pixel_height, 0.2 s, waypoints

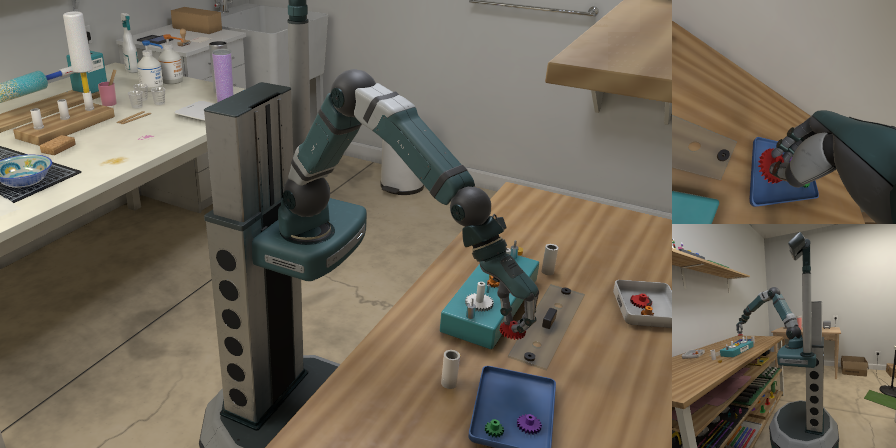R 340 802 1077, 2 100 -1, 64 -2 -76, 5, tips 15 36 124, 23 56 125, 6 58 125. Base. Camera 925, 0 48 88, 100 0 0

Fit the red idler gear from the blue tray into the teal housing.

R507295145500493499495t501511496i499493498m500495498 B500500500
